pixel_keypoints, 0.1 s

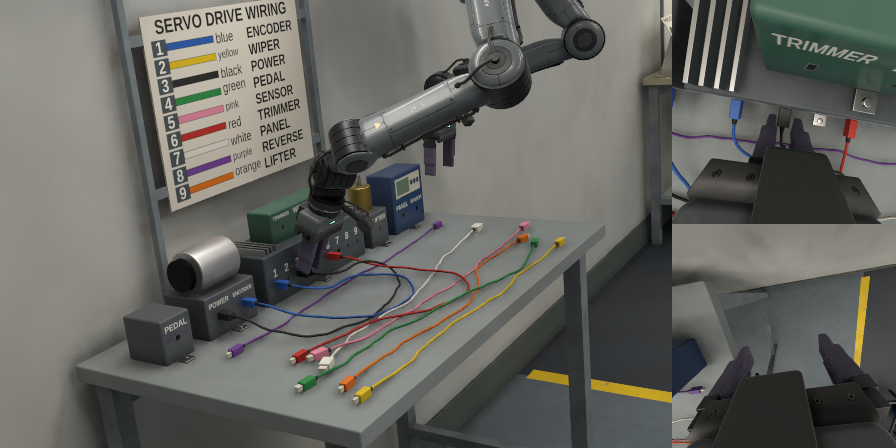R 269 -150 2325, 3 95 31, 54 -27 79, 94. L -52 76 1745, -24 84 48, 56 -28 78, 23. Base. Camera 1411, -11 -96 -27

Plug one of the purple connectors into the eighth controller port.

R602345500 L493459491485534492472543492 B500500500
